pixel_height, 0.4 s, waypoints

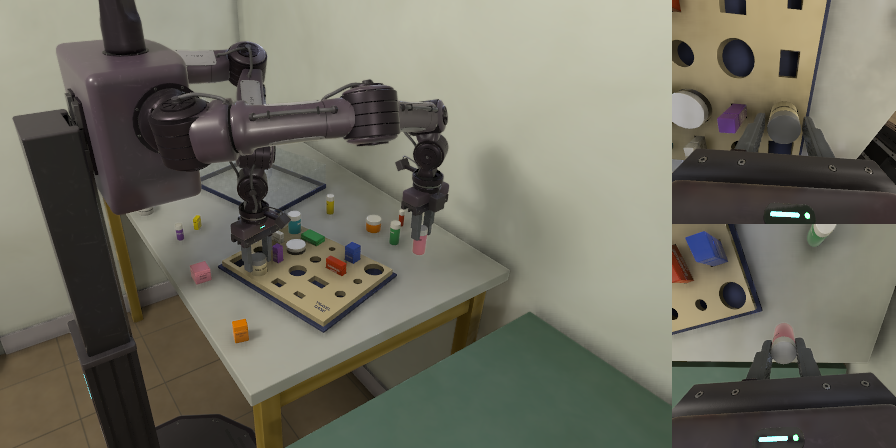R 215 641 1047, 0 100 0, 77 0 64, 29. L -177 717 1024, 0 100 0, -65 0 -76, 49. Base. Camera 771, 1 51 86, 100 -2 0

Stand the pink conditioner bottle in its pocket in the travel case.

R382223141500505501496 L256254071500500500500 B500500500
